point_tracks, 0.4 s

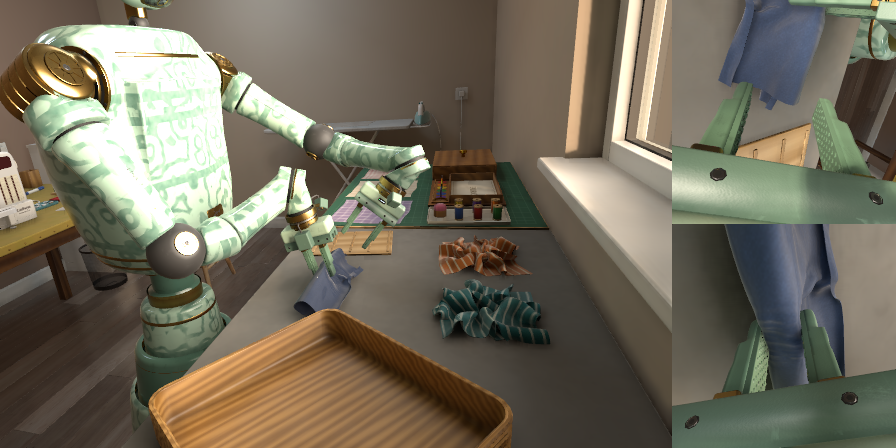R -27 107 976, 34 90 29, 91 -23 -35, 26. L 47 28 1022, -56 79 25, -81 -59 4, 50. Base. Camera 454, -8 -94 -33
0: (304.1, 222.8, 0.941)
1: (314.0, 272.6, 0.984)
2: (332.3, 268.7, 0.968)
10: (385.3, 194.1, 0.992)
11: (343.2, 226.3, 1.023)
12: (367.0, 243.8, 1.021)
base: (0.000, 0.000, 0.000)

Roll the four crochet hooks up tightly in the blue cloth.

0: (292.6, 223.8, 0.949)
1: (313.8, 271.4, 0.984)
2: (329.4, 264.2, 0.967)
10: (383.3, 198.9, 0.974)
11: (338.5, 229.0, 1.004)
12: (361.8, 248.1, 1.003)
